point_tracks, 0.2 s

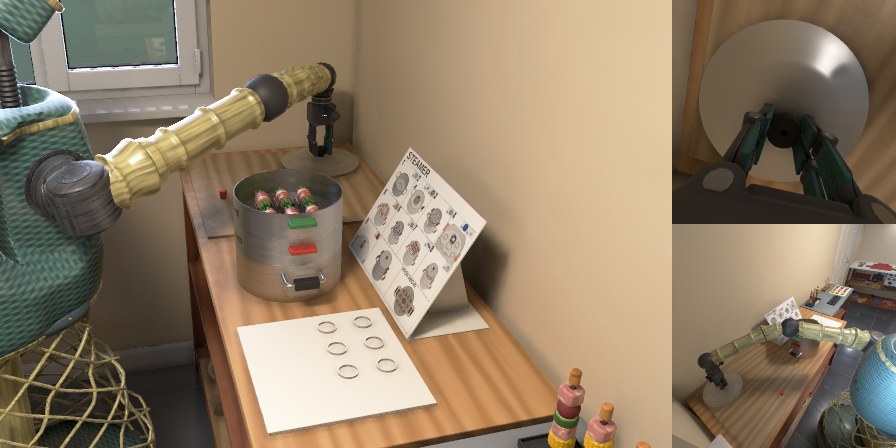R -49 -243 2373, -3 89 46, -93 14 -33, 36. Base. Camera 927, 3 -89 -45
0: (320.4, 110.6, 2.318)
1: (327.7, 145.8, 2.382)
2: (311.4, 147.6, 2.363)
base: (0.000, 0.000, 0.000)

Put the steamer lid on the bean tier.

0: (320.5, 110.1, 2.317)
1: (326.4, 145.4, 2.380)
2: (312.9, 147.0, 2.364)
